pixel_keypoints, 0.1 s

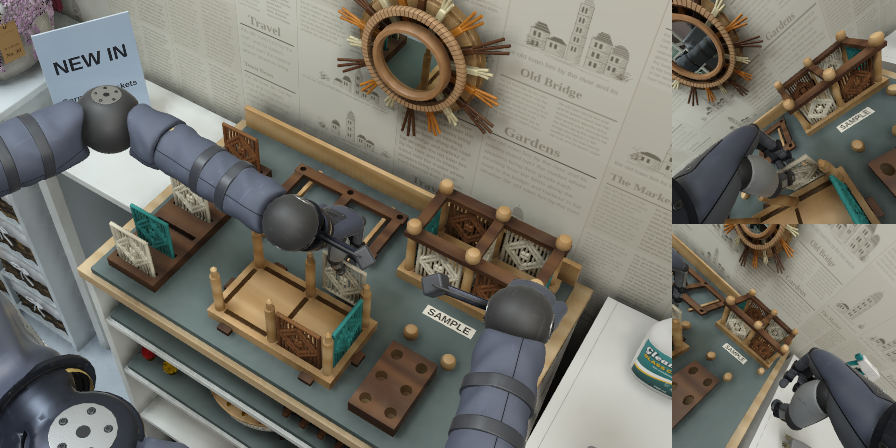R 226 150 1077, -1 64 77, 46 -68 57, 9, tips 15 30 124, 15 64 125, 6 44 74, -10 40 66, -21 39 59. L 13 60 1255, 2 64 77, -54 66 -53, 3, tips 15 -37 125, 24 -54 126, 6 -55 125, -10 -43 56, -22 -42 51. Base. Camera 1931, 1 -65 -76

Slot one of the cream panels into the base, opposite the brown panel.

R686588500665682499673653501t500500500i500499500m500500500r500500500l500500500 L503485497502567498508555496t502486495i498508497m500506497r500500500l501501501 B500500500
